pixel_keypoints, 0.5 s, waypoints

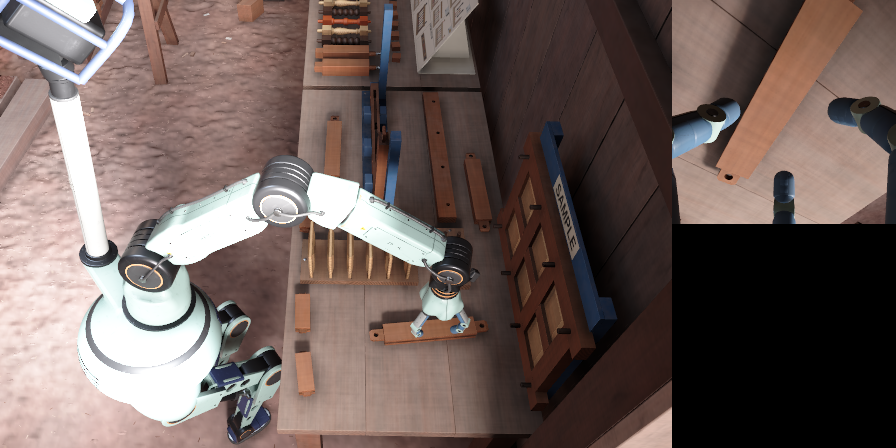R 225 219 1332, 1 59 81, 10 80 -59, 73, tips 0 -44 146, 38 22 147, -39 22 146. Base. Camera 1289, 0 -59 -81

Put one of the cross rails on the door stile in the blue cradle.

R599627541588634539596692537t500500500i499499500m500500500 B500500500
